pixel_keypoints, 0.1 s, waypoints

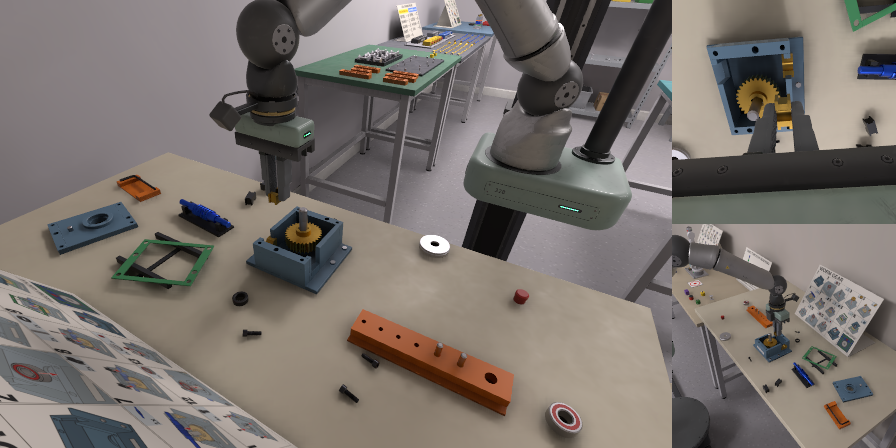R -94 -55 567, -4 81 58, -88 -30 35, 15. Base. Camera 421, 4 -81 -59

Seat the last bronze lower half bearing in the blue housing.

R459343422467461437456457429 B500500500
